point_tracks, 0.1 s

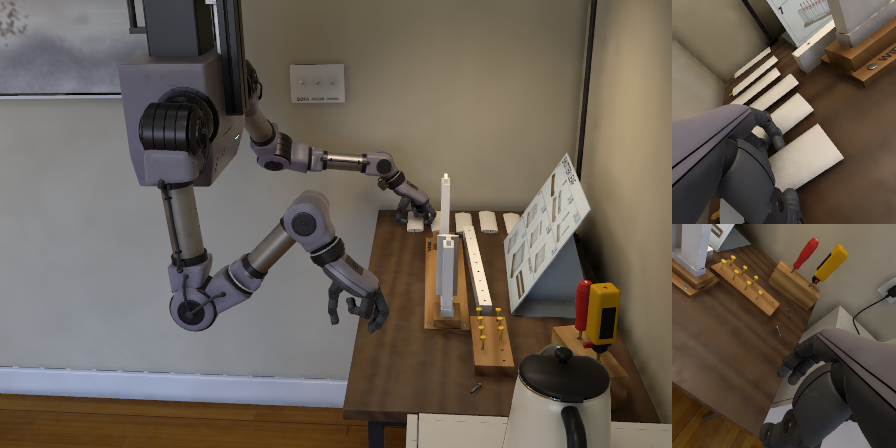R 34 181 1411, -10 94 34, 99 13 -7, 54, tips 15 12 124, 24 81 126, 5 81 125, -11 40 66, -27 38 59. L 238 3 2258, 4 93 37, -99 0 11, 27, tips 16 -18 108, 24 -76 109, 5 -43 72, -11 -40 64, -27 -38 57. Base. Camera 853, -3 -93 -37
0: (360.2, 260.9, 1.370)
1: (333.3, 317.0, 1.413)
2: (372.5, 322.7, 1.408)
3: (0.015, 0.012, 0.124)
4: (0.024, 0.081, 0.126)
5: (0.005, 0.081, 0.125)
6: (-0.011, 0.040, 0.066)
7: (-0.027, 0.038, 0.059)
10: (414.6, 186.2, 2.214)
11: (406.7, 224.0, 2.260)
12: (422.4, 224.1, 2.255)
13: (0.016, -0.018, 0.108)
14: (0.024, -0.076, 0.109)
15: (0.005, -0.043, 0.072)
16: (-0.011, -0.040, 0.064)
17: (-0.027, -0.038, 0.057)
base: (0.000, 0.000, 0.000)

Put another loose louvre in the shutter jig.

0: (360.0, 261.0, 1.370)
1: (333.2, 317.0, 1.413)
2: (372.3, 322.7, 1.408)
4: (0.024, 0.082, 0.126)
5: (0.005, 0.082, 0.125)
10: (414.0, 185.0, 2.211)
11: (408.6, 222.9, 2.257)
12: (419.0, 223.0, 2.254)
13: (0.016, -0.026, 0.107)
14: (0.023, -0.068, 0.107)
15: (0.005, -0.043, 0.069)
16: (-0.011, -0.040, 0.061)
17: (-0.027, -0.038, 0.056)
